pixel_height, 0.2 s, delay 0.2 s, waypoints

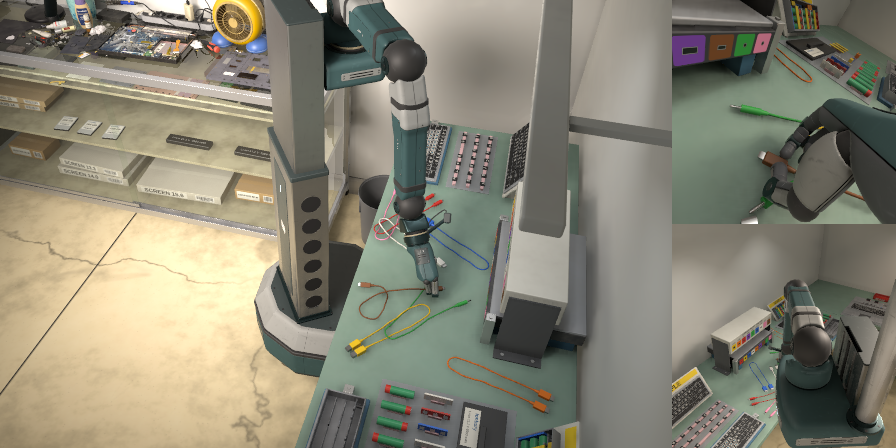R 261 1255 1066, 29 96 -1, -2 -1 -100, 2, tips 19 34 106, 18 58 108, 7 44 65. Base. Camera 1255, 0 69 72, 100 0 0

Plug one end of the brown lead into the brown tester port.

R434290000498515486498t499505497i501494497m500500498 B500500501
